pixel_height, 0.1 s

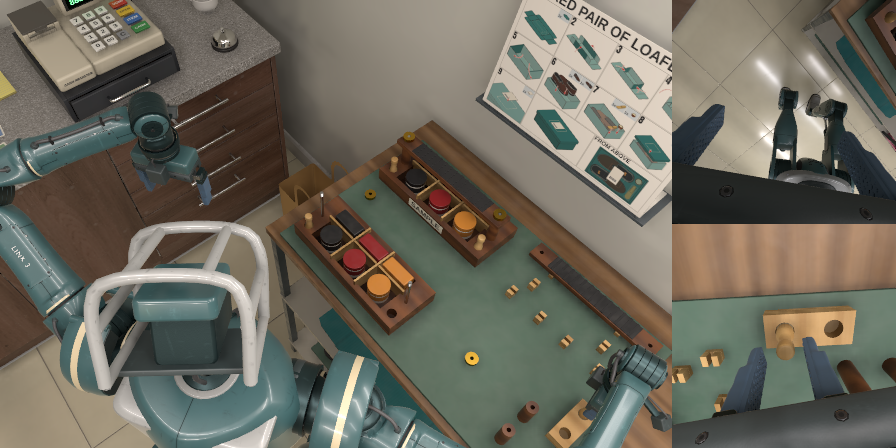R 506 1153 332, 0 100 -1, -66 -1 -75, 36. L -313 910 679, 0 100 0, 96 0 -28, 110. Base. Camera 1254, 0 83 55, 100 0 0

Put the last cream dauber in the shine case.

R592406086500500500500 L177190344 B500500500
